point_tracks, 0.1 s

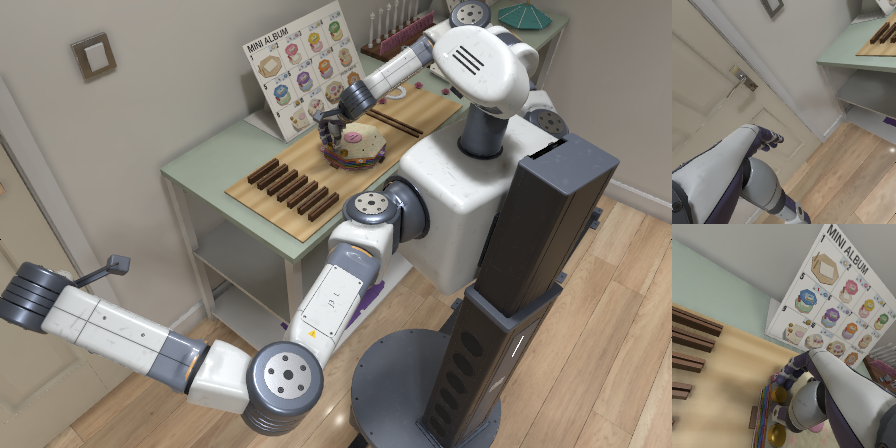R -13 -228 1404, -1 69 72, -51 -62 59, 27, tips 15 26 125, 24 67 125, 7 68 125, -10 40 66, -22 40 59. L -420 157 813, -1 69 72, 58 59 -55, 96, tips 15 12 123, 21 -106 124, 4 -106 125, -13 -107 122, -28 -104 102. Base. Camera 925, 1 -69 -72
0: (330.2, 105.9, 1.317)
1: (334.5, 146.8, 1.390)
2: (326.2, 138.1, 1.418)
3: (0.015, 0.026, 0.125)
4: (0.024, 0.067, 0.125)
5: (0.007, 0.068, 0.125)
6: (-0.010, 0.040, 0.066)
7: (-0.022, 0.040, 0.059)
10: (49.9, 273.6, 0.727)
11: (90.3, 344.4, 0.781)
12: (69.2, 294.9, 0.846)
13: (0.015, 0.012, 0.123)
14: (0.021, -0.106, 0.124)
15: (0.004, -0.106, 0.125)
16: (-0.013, -0.107, 0.122)
17: (-0.028, -0.104, 0.102)
base: (0.000, 0.000, 0.000)

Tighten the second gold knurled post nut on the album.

0: (330.7, 105.6, 1.318)
1: (337.3, 144.9, 1.396)
2: (323.4, 139.5, 1.413)
4: (0.024, 0.068, 0.125)
6: (-0.010, 0.040, 0.065)
10: (50.0, 273.4, 0.727)
11: (90.3, 344.2, 0.781)
12: (69.3, 294.7, 0.846)
